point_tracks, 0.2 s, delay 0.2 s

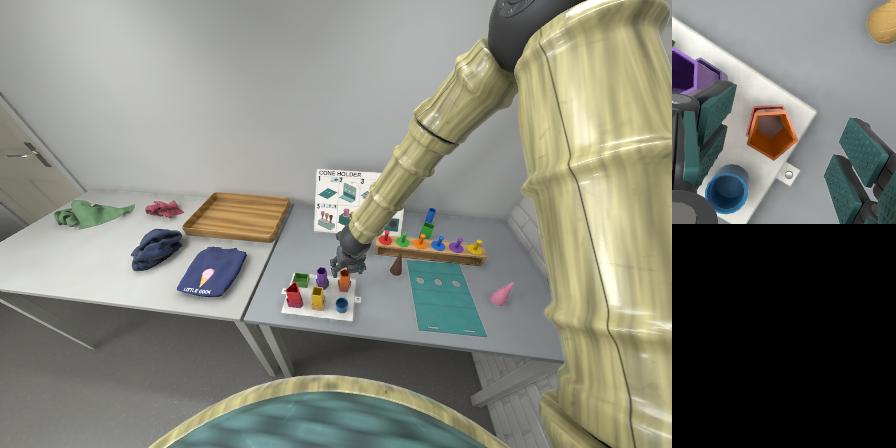R 39 157 794, -5 50 86, 99 -11 13, 77. Base. Camera 1570, 0 -75 -66
0: (349.7, 254.4, 0.690)
1: (332.5, 269.1, 0.787)
2: (359.3, 265.4, 0.800)
base: (0.000, 0.000, 0.000)

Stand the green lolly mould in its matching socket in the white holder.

0: (365.1, 231.9, 0.670)
1: (346.7, 248.0, 0.773)
2: (374.5, 247.3, 0.776)
